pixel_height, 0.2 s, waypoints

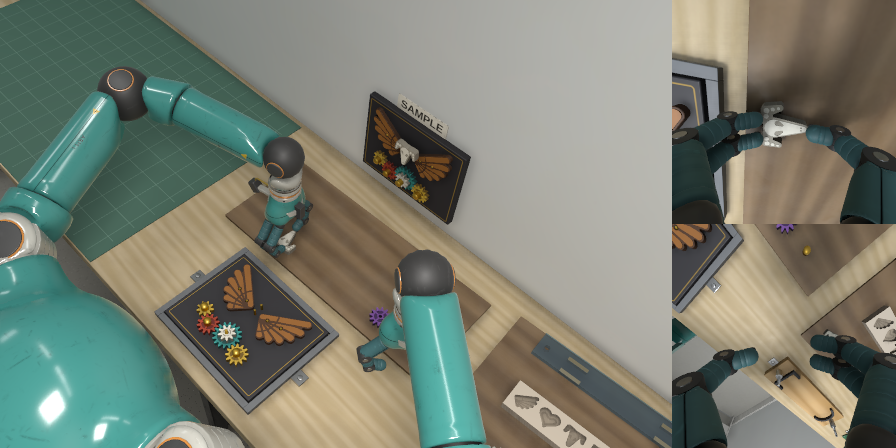R 139 907 440, 1 100 -1, 99 0 14, 52, tips 0 -35 131, 12 34 133, -12 34 133. L -54 1058 781, 0 100 -1, 61 0 79, 42, tips 0 30 129, 12 -28 131, -12 -28 131. Base. Camera 1074, 3 79 61, 100 -4 0

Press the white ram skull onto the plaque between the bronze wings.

R401364168t500501500i500500500m500500500 L286238017500500500484t500496500i500503500m500502500 B500500500
